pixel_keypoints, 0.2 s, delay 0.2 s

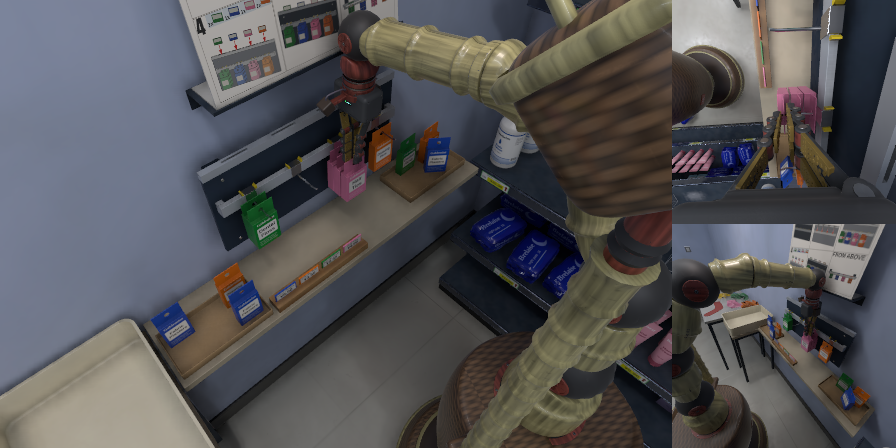R 41 -157 998, -1 61 79, -65 -60 46, 8. Base. Camera 935, -3 -64 -77

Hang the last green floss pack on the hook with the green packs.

R538302498537376499525363501 B500500500
